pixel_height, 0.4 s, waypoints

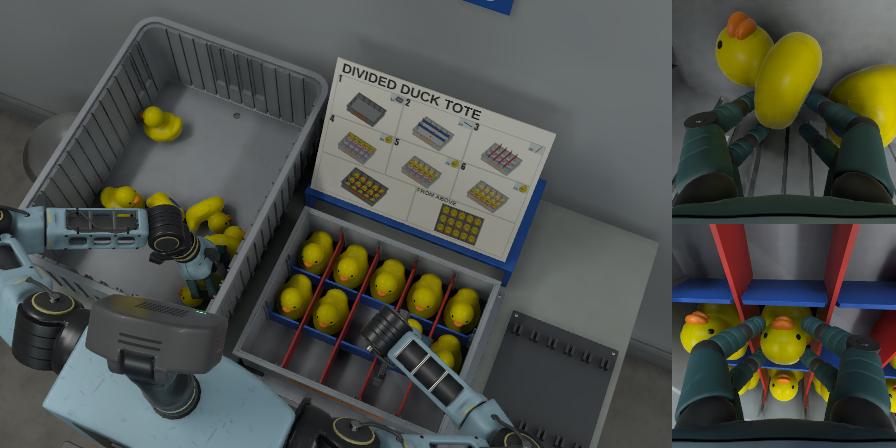R 107 1637 487, 19 97 18, -91 10 40, 32, tips 19 -25 131, 19 24 130, -19 23 130, -19 -24 130. L -260 1654 629, 31 95 -9, 9 7 99, 41, tips 18 28 131, 19 -30 131, -19 -25 131, -19 24 131. Base. Camera 1699, -1 91 41, 100 1 0

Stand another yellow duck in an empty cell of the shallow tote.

R393336112498482504501t500500500i500501500m500502500r500499500 L214276060499501499482t500485496i500522493m500518494r500483494 B500500500
